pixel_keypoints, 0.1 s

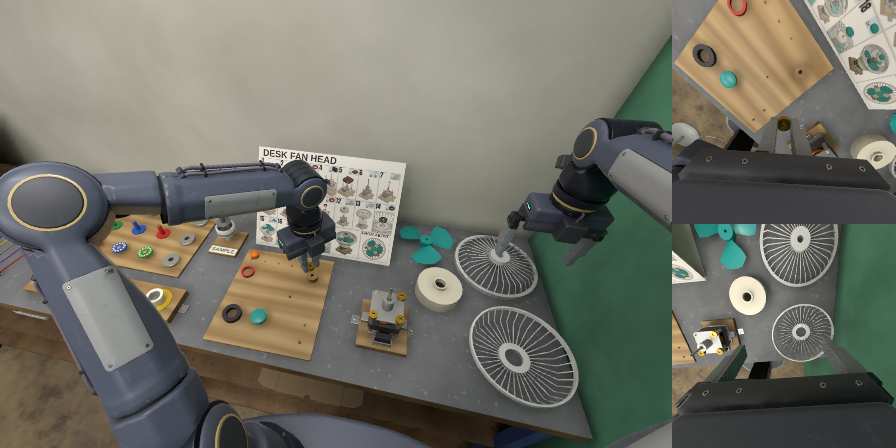R 371 54 549, 0 70 71, 98 14 -14, 110. L -59 90 665, 0 70 71, 84 -38 38, 17. Base. Camera 712, 0 -70 -71

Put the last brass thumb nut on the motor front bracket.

R732470500659533500734550500 L491507491495557489488565496 B500500500
